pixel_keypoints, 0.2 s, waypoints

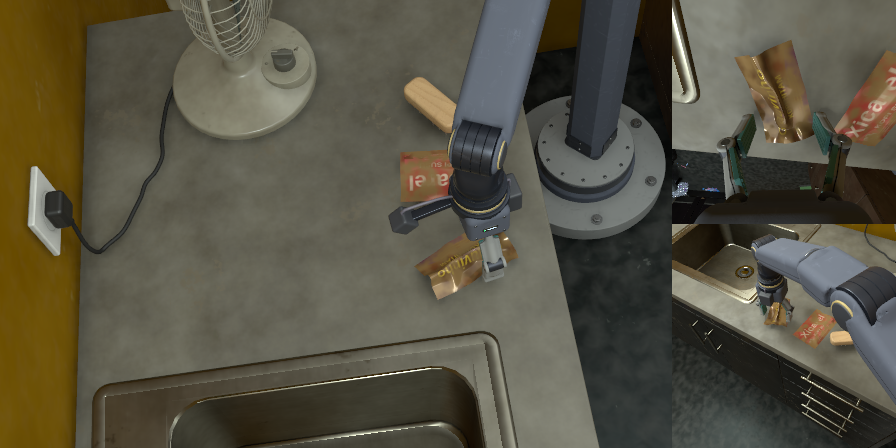R 181 26 1269, 14 46 88, -28 -83 48, 71. Camera 1171, -14 -46 -88

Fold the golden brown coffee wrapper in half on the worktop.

R641466507659592503627479511
